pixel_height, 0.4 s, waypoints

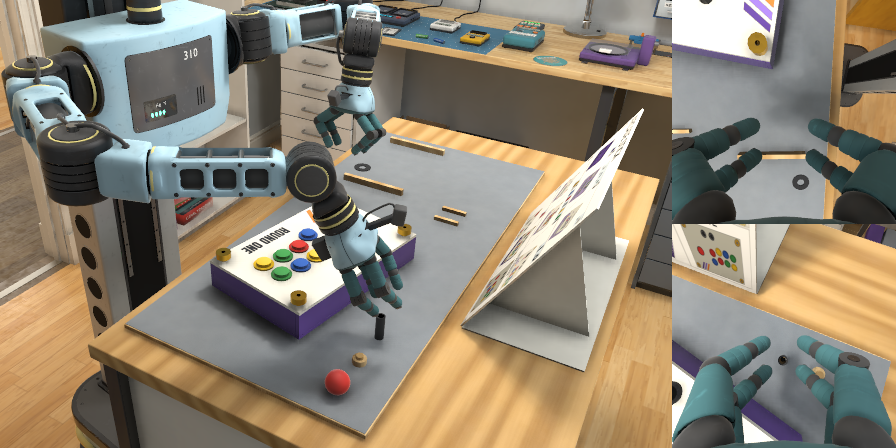R 89 587 777, 50 86 -6, -12 0 -99, 27, tips 18 -22 131, 19 21 131, -19 21 131, -19 -22 131. L 38 559 1210, -11 98 -18, -86 0 51, 43, tips 18 30 115, 19 -30 115, -19 -30 117, -19 30 116. Base. Camera 679, 2 52 86, 100 -3 0

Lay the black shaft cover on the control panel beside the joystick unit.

R391296086499501498501t500500501i500500500m500500500r500500500 L353147090502500500483t500499498i500502497m500502496r500498497 B500500500
